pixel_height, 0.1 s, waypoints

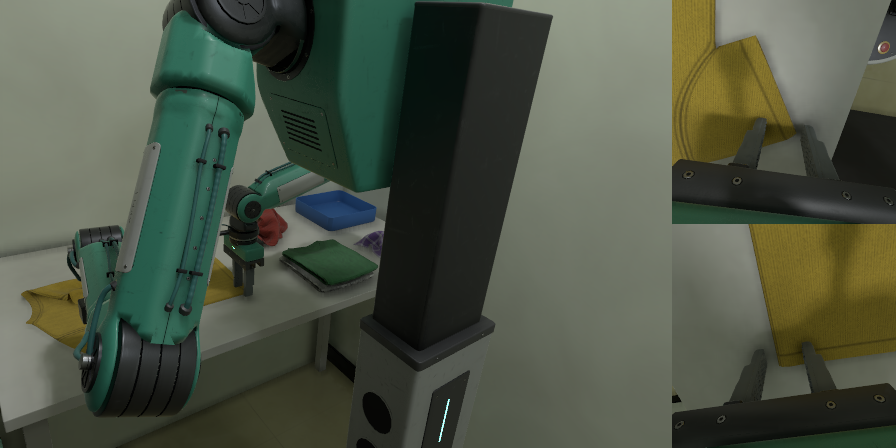R -171 584 972, 0 100 -1, -62 1 78, 40. L -363 583 714, 0 100 0, 62 0 -79, 39. Base. Camera 603, 3 38 92, 100 -9 0

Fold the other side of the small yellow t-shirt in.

R242287013 L113350014 B500500500
